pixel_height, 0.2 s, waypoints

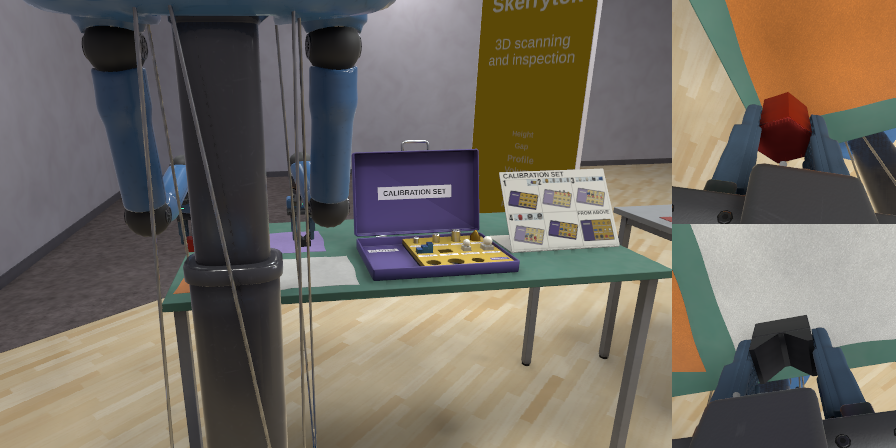R -107 458 1409, 0 100 0, 99 0 12, 44. L -444 457 1366, 0 100 0, 92 0 -40, 36. Base. Camera 594, 0 29 96, 100 1 0

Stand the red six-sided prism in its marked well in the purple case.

R303234138500500500490 L190239138500500500490 B503451500
